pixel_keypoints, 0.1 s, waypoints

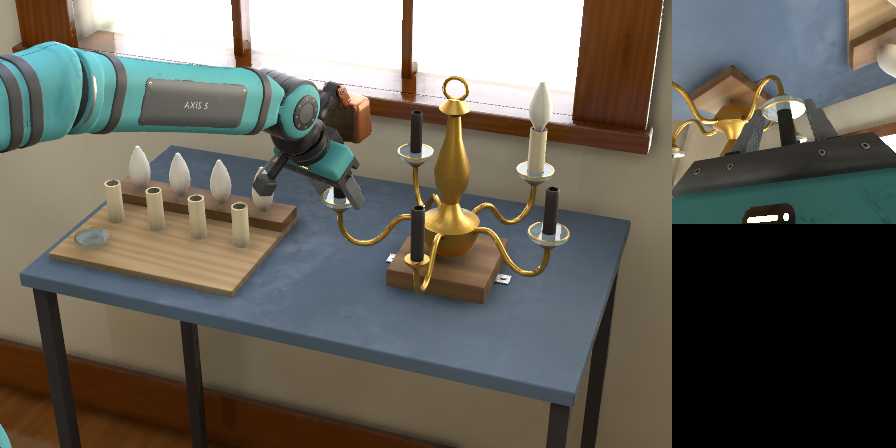R 5 -45 1664, 35 51 79, -78 -31 55, 56. Base. Camera 912, -1 -87 -49

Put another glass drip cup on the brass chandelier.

R473384500525466498480440502 B500500500
